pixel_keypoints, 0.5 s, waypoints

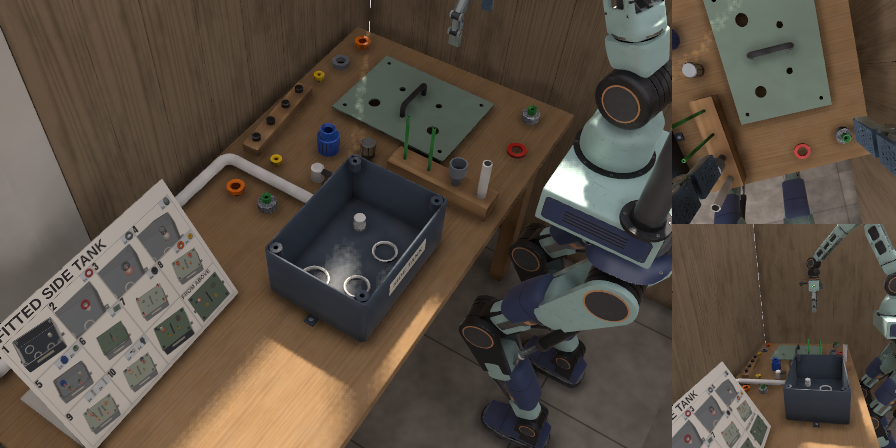R 295 -432 1659, 1 63 78, 57 -64 52, 138. Base. Camera 1324, -1 -63 -78

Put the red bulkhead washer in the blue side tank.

R654179522634268527658227514 B500500500
